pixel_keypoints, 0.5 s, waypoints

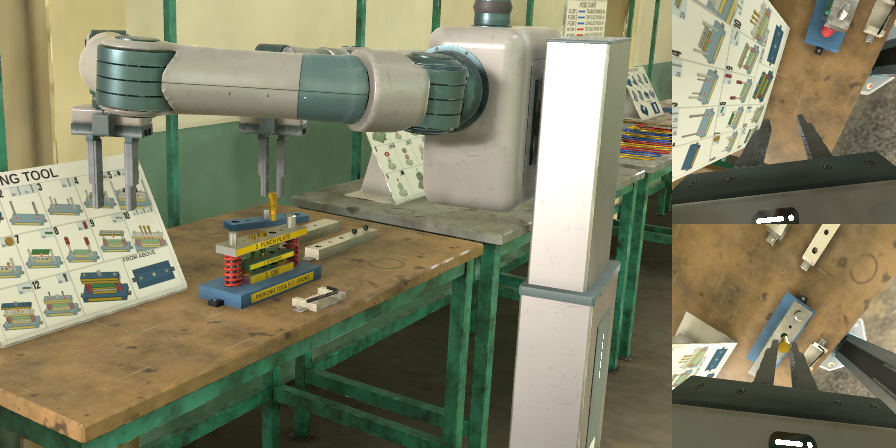R -130 -69 1799, -2 97 26, 98 7 -17, 21. L -387 -39 1538, -3 97 24, 98 7 -17, 49. Base. Camera 579, 3 -97 -24

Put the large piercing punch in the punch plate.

R437380504432466502441468504 L277364500298468500261464500 B500500500
